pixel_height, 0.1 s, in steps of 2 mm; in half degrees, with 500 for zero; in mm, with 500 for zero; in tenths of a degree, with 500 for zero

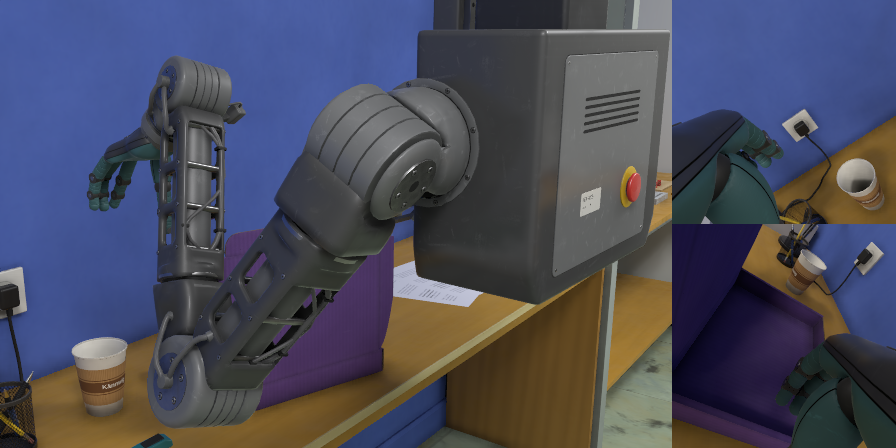R 37 500 1476, 1 100 0, -91 1 -41, 42, tips 15 19 124, 21 76 126, 4 75 125, -12 76 122. L -277 242 1057, -14 99 9, 80 17 -58, 96, tips 15 12 123, 21 -106 124, 4 -106 125, -13 -107 122. Base. Camera 1374, 0 24 97, 100 1 0

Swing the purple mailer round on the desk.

R337291433500481501501t500500500i500500500m500500500 L138212566501500500500 B500500500
